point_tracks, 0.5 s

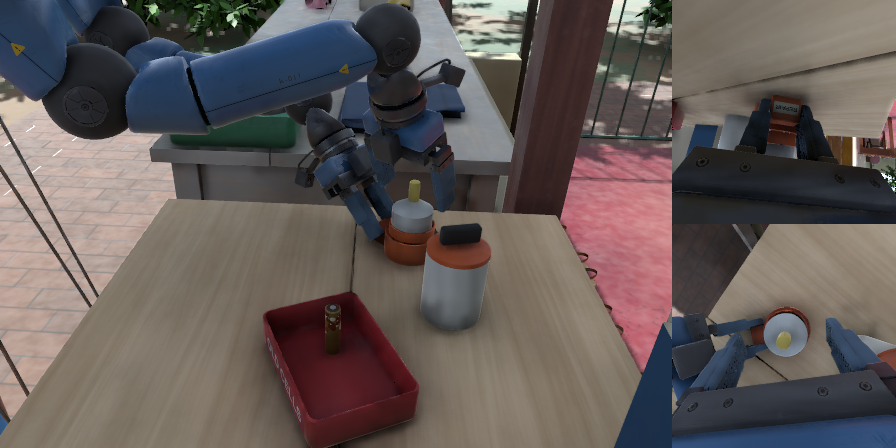R 109 -52 779, 23 69 69, 70 37 -61, 94. L 71 2 856, 51 86 -6, 69 -37 63, 32. Base. Camera 457, 1 -86 -51
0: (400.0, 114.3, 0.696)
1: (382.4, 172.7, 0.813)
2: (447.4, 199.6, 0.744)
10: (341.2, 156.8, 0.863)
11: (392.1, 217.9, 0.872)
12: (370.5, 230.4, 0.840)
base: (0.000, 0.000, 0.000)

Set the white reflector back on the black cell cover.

0: (402.9, 89.6, 0.676)
1: (383.1, 155.3, 0.791)
2: (453.2, 177.5, 0.724)
10: (341.3, 157.0, 0.863)
11: (385.8, 221.7, 0.863)
12: (377.4, 226.6, 0.850)
